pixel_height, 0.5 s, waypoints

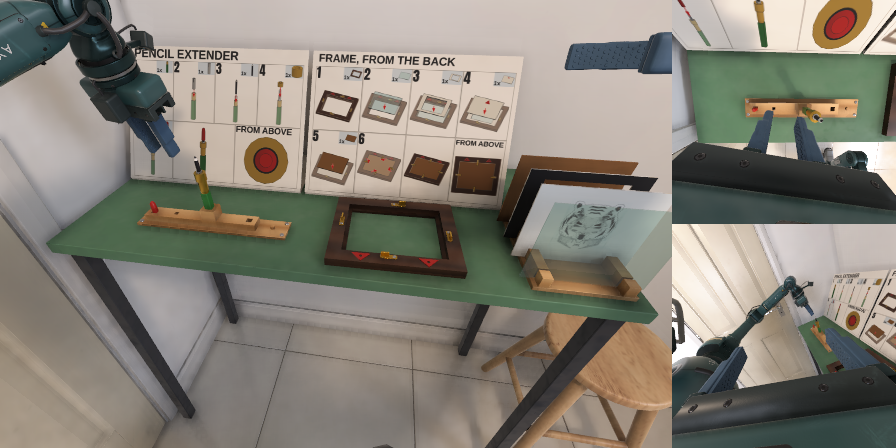R 207 45 261, -97 7 24, 25 18 95, 110. L -294 225 507, 8 96 26, 93 2 -36, 31. Base. Camera 387, 0 61 79, 100 0 0

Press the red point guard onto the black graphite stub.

R617055342 L146190067541474487500 B500500500
